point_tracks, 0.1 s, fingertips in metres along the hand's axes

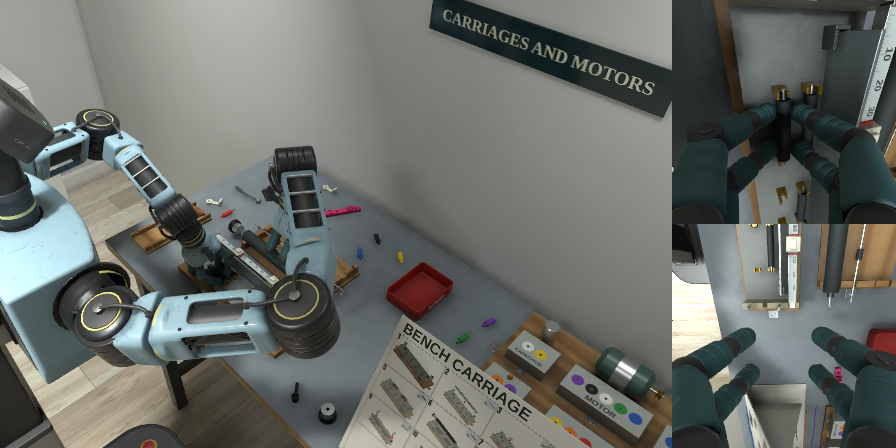R -78 64 1129, -3 75 66, 71 -45 54, 44, tips 18 -30 131, 19 30 131, -19 30 131, -19 -30 131. L -280 112 1342, 22 59 77, 69 -65 31, 10, tips 19 12 131, 19 -13 131, -19 -13 131, -19 13 132. Base. Camera 1039, 3 -75 -66
0: (294.9, 209.2, 1.050)
1: (283.6, 263.4, 1.112)
2: (307.8, 247.8, 1.147)
3 thumb: (0.018, -0.030, 0.131)
4 index: (0.019, 0.030, 0.131)
5 middle: (-0.019, 0.030, 0.131)
6 ring: (-0.019, -0.030, 0.131)
10: (195.3, 241.4, 1.249)
11: (220.9, 266.2, 1.347)
12: (211.4, 274.7, 1.338)
13 thumb: (0.019, 0.012, 0.131)
14 index: (0.019, -0.013, 0.131)
15 middle: (-0.019, -0.013, 0.131)
16 ring: (-0.019, 0.013, 0.132)
base: (0.000, 0.000, 0.000)

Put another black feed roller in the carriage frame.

0: (294.8, 209.2, 1.050)
1: (283.4, 263.5, 1.112)
2: (307.8, 247.7, 1.147)
3 thumb: (0.018, -0.031, 0.131)
10: (193.4, 239.0, 1.243)
11: (220.1, 263.4, 1.341)
12: (209.0, 273.4, 1.330)
13 thumb: (0.019, 0.015, 0.131)
14 index: (0.019, -0.016, 0.131)
15 middle: (-0.019, -0.015, 0.131)
16 ring: (-0.019, 0.016, 0.131)
